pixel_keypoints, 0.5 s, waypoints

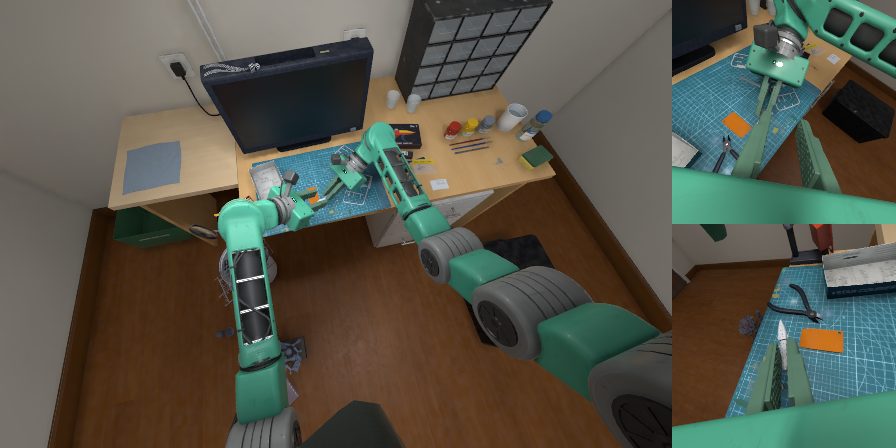R -37 -86 742, -66 66 36, -60 -75 29, 9. L -44 -73 626, 59 -28 76, 68 69 -27, 32. Base. Camera 705, 0 -36 -93

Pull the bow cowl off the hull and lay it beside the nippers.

R510394413490448414485442410 L448460522486453518473437516 B500500500
